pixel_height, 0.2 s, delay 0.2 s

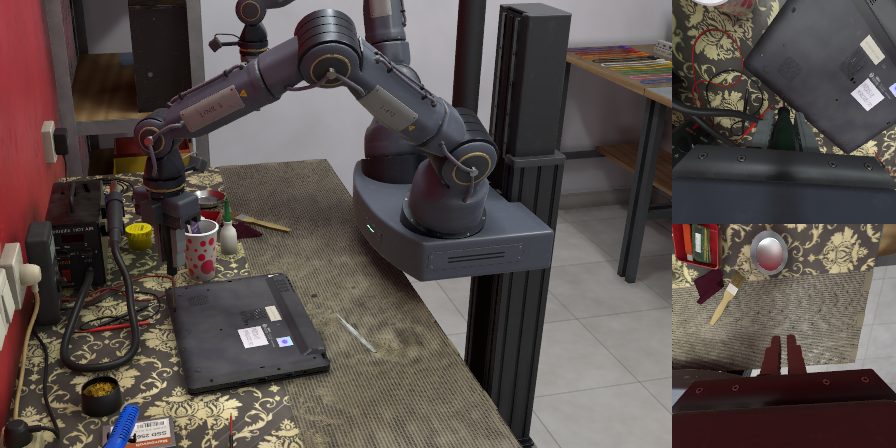R -186 514 1837, 0 100 0, -24 0 97, 8. L -280 619 1244, 1 100 0, 81 -1 -58, 26. Base. Camera 747, 0 41 91, 100 -1 0

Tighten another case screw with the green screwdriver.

R254104233500500500501 L169255128500397501474 B500500500
